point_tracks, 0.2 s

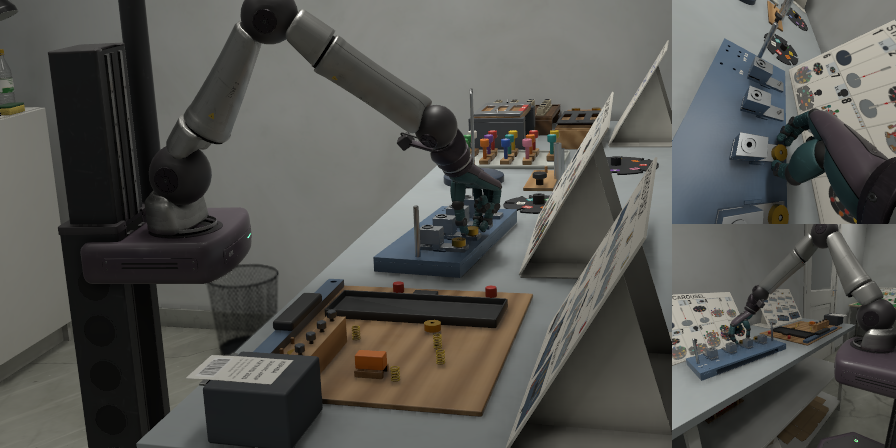R 259 4 1960, 5 97 23, 72 -20 66, 30, tips 14 25 124, 24 69 125, 7 70 125, -9 40 66, -21 38 58. Base. Camera 568, -6 -97 -25
0: (469.9, 163.0, 1.932)
1: (462.6, 227.8, 1.943)
2: (479.3, 222.6, 1.976)
3: (0.014, 0.025, 0.124)
4: (0.024, 0.069, 0.125)
5: (0.007, 0.070, 0.125)
6: (-0.009, 0.040, 0.066)
7: (-0.021, 0.038, 0.058)
base: (0.000, 0.000, 0.000)

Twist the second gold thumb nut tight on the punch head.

0: (469.9, 163.1, 1.930)
1: (467.8, 228.5, 1.936)
2: (474.7, 222.1, 1.981)
3: (0.015, 0.024, 0.124)
5: (0.006, 0.069, 0.125)
7: (-0.021, 0.039, 0.059)
